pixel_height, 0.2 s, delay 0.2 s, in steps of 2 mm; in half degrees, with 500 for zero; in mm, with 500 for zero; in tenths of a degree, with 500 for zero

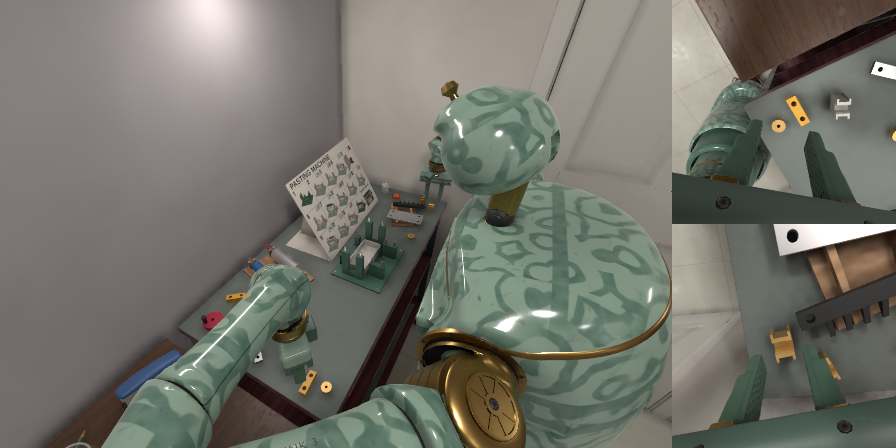R 349 656 1010, 0 100 0, -93 0 37, 35. L -93 564 304, 1 100 0, -37 0 93, 41. Base. Camera 1514, -2 61 79, 100 3 0

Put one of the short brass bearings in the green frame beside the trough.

R431198425501500500500 L295364475
